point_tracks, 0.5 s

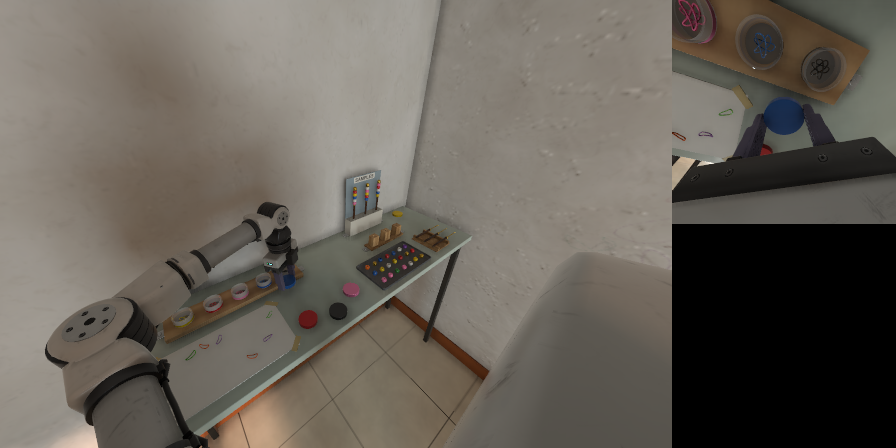R -153 172 696, 5 87 49, 33 -48 81, 52. Base. Camera 552, 0 -86 -51
0: (279.1, 247.0, 0.636)
1: (279.6, 286.7, 0.666)
2: (291.4, 270.9, 0.725)
base: (0.000, 0.000, 0.000)

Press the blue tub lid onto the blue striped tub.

0: (248.7, 238.7, 0.655)
1: (254.2, 277.1, 0.686)
2: (265.8, 264.4, 0.736)
